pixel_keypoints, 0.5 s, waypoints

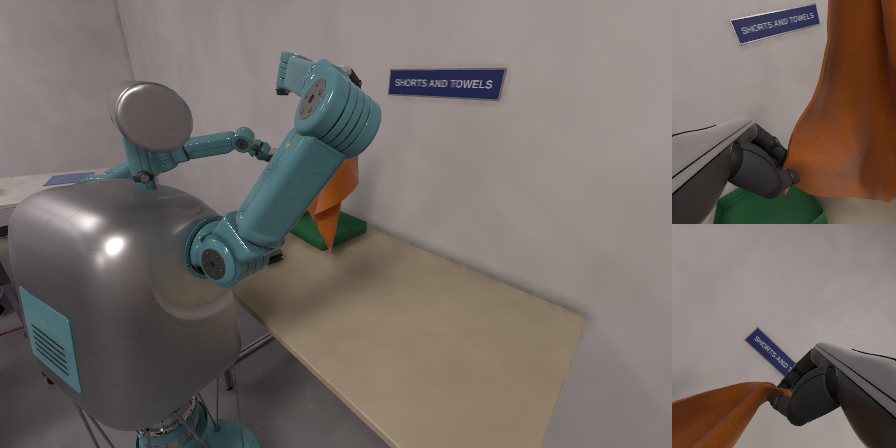R 40 -322 807, 45 42 79, 48 -86 19, 2, tips 16 41 122, 16 60 125, 4 57 124. L -138 -155 1078, 41 89 20, -78 46 -43, 0, tips 18 -40 123, 22 -56 125, 5 -51 124. Base. Camera 1438, 2 -91 -42

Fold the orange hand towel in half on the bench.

R493262500513321501515315499t502520490i504479491m500492497 L446384500457433500462430497t501473487i498519492m500506497 B500500500
